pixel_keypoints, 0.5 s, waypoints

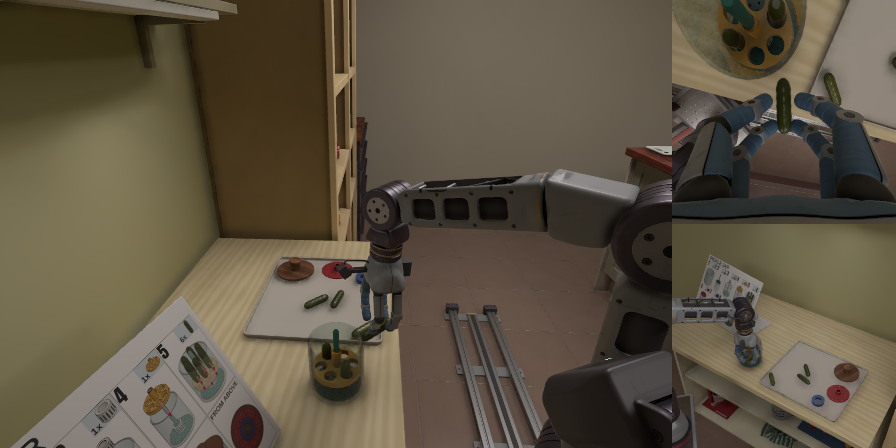R 86 194 789, -4 91 42, -22 -42 88, 23, tips 18 -20 147, 18 19 147, -18 15 149, -18 -15 149. Base. Camera 626, -3 -91 -42

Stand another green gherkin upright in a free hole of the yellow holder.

R547565465542657458531633465t500501500i500500500m500495498r500505498
